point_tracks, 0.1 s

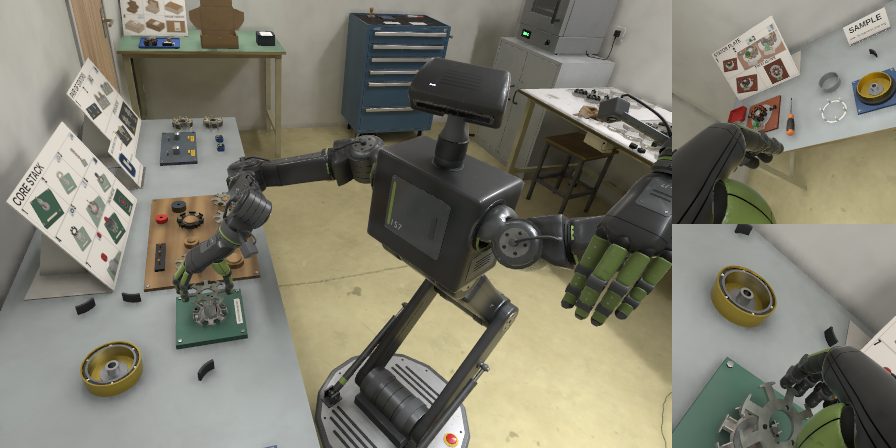R -280 149 986, -7 83 56, -96 10 -27, 76, tips 15 2 125, 21 92 126, 4 93 126, -13 88 122, -27 88 110. L 312 69 540, -7 82 56, 76 -32 57, 96, tips 15 12 123, 21 -106 124, 4 -106 125, -13 -107 122, -28 -104 102. Base. Camera 774, 7 -82 -56
0: (201.2, 247.4, 0.919)
1: (228.8, 288.3, 0.999)
2: (183.4, 294.2, 0.973)
3: (0.015, 0.002, 0.125)
4: (0.021, 0.092, 0.126)
5: (0.004, 0.093, 0.126)
6: (-0.013, 0.088, 0.122)
7: (-0.027, 0.088, 0.110)
10: (642.2, 194.3, 0.472)
11: (616.0, 262.7, 0.573)
12: (574.2, 301.1, 0.507)
13: (0.015, 0.012, 0.123)
14: (0.021, -0.106, 0.124)
15: (0.004, -0.106, 0.125)
16: (-0.013, -0.107, 0.122)
17: (-0.028, -0.104, 0.102)
base: (0.000, 0.000, 0.000)

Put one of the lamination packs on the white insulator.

0: (201.9, 253.8, 0.929)
1: (225.8, 294.1, 1.007)
2: (187.9, 299.3, 0.985)
3: (0.016, 0.017, 0.125)
4: (0.020, 0.082, 0.126)
5: (0.004, 0.087, 0.125)
6: (-0.013, 0.087, 0.122)
7: (-0.027, 0.090, 0.109)
10: (641.5, 193.0, 0.473)
11: (615.5, 261.7, 0.574)
12: (573.7, 299.8, 0.508)
